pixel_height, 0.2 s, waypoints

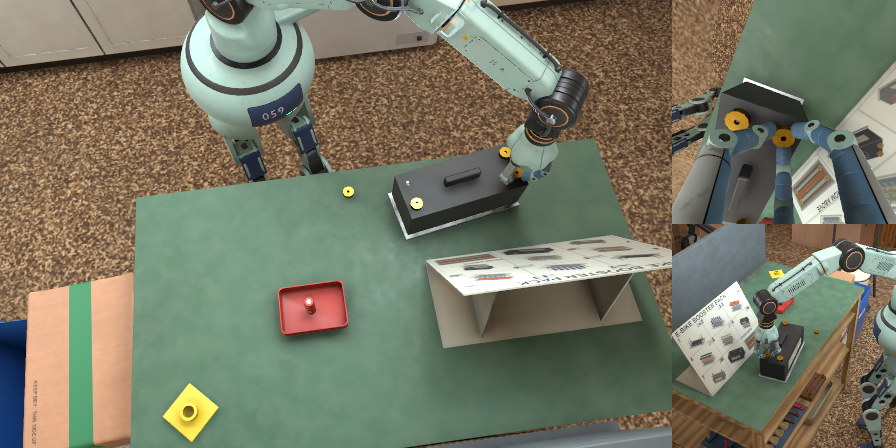R 351 977 529, 0 100 0, 14 0 -99, 19, tips 0 -18 146, 15 9 146, -15 8 146. Base. Camera 1097, -3 92 39, 100 3 0

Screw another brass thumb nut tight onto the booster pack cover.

R516171120500559500485t500511495i490491494m511491493 B500500500
